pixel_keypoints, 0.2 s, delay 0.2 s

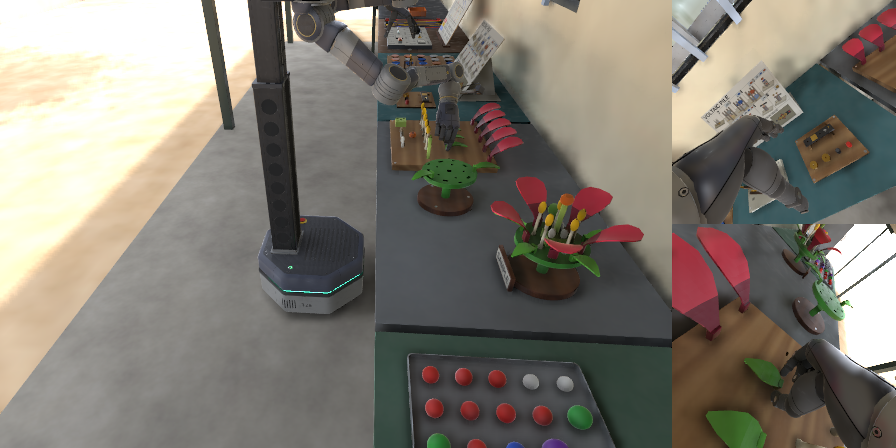R 384 -274 1465, -5 81 59, -8 58 -81, 14, tips 16 27 124, 15 67 125, 6 43 74, -10 40 66, -22 39 59. L 273 -808 1817, 1 81 58, -100 -4 7, 96, tips 15 12 123, 21 -106 124, 4 -106 125, -13 -107 122, -28 -104 102. Base. Camera 1519, -2 -81 -58

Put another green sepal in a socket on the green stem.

R617331500609378497610383503t499507500i500494500m500500500r500500500l500500500 L565171500 B500500500
